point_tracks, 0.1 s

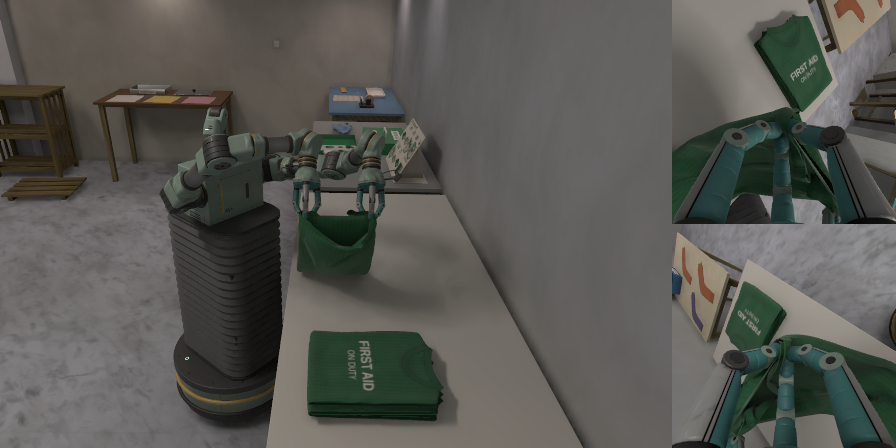R -94 -28 1501, -2 98 -20, -1 20 98, 2, tips 0 -9 146, 5 7 145, -6 7 145. L 109 -25 1503, -3 98 -20, 1 -20 -98, 2, tips 0 9 146, 5 -8 145, -6 -7 145. Base. Camera 983, 2 -90 -44
0: (306.1, 176.9, 1.525)
1: (304.6, 213.2, 1.490)
2: (304.9, 214.8, 1.512)
3: (0.000, -0.009, 0.146)
4: (0.005, 0.007, 0.145)
5: (-0.006, 0.007, 0.145)
10: (370.4, 178.0, 1.527)
11: (370.3, 214.3, 1.492)
12: (369.7, 215.9, 1.513)
13: (0.000, 0.009, 0.146)
14: (0.005, -0.008, 0.145)
15: (-0.006, -0.007, 0.145)
base: (0.000, 0.000, 0.000)

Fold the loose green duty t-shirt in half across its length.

0: (306.1, 176.9, 1.525)
1: (304.5, 213.3, 1.491)
2: (304.8, 214.7, 1.511)
3: (0.000, 0.005, 0.138)
4: (0.000, 0.000, 0.141)
5: (-0.001, 0.000, 0.141)
10: (370.3, 178.1, 1.527)
11: (370.1, 214.5, 1.493)
12: (369.6, 215.9, 1.513)
13: (0.000, -0.006, 0.137)
14: (0.000, -0.001, 0.141)
15: (0.000, -0.001, 0.141)
